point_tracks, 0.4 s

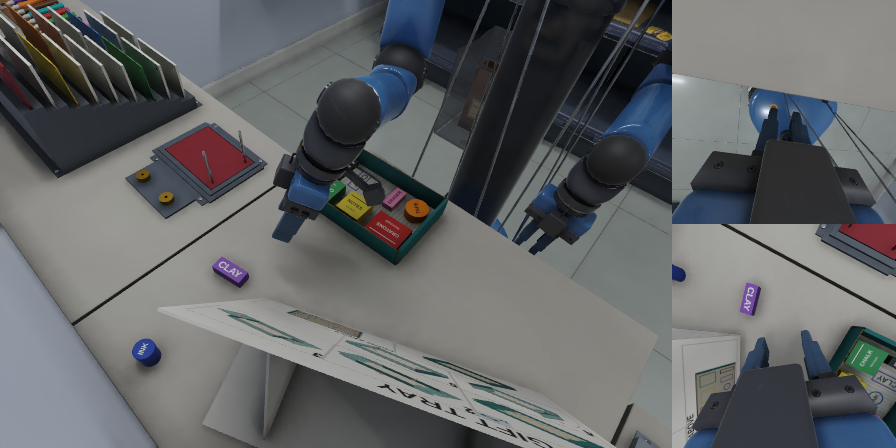R -78 -7 630, -42 56 71, 8 -76 64, 48. L 366 41 771, -25 62 75, -73 -63 28, 19. Base. Camera 1384, 4 -61 -79
0: (314.5, 168.5, 0.545)
1: (281.6, 235.5, 0.608)
2: (288.5, 202.9, 0.652)
10: (568.2, 203.7, 0.681)
11: (516.9, 237.9, 0.776)
12: (534.4, 251.0, 0.765)
base: (0.000, 0.000, 0.000)

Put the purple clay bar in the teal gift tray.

0: (256.9, 195.6, 0.509)
1: (229.6, 256.1, 0.585)
2: (252.4, 222.8, 0.625)
10: (568.1, 203.8, 0.681)
11: (516.9, 237.9, 0.776)
12: (534.4, 251.0, 0.765)
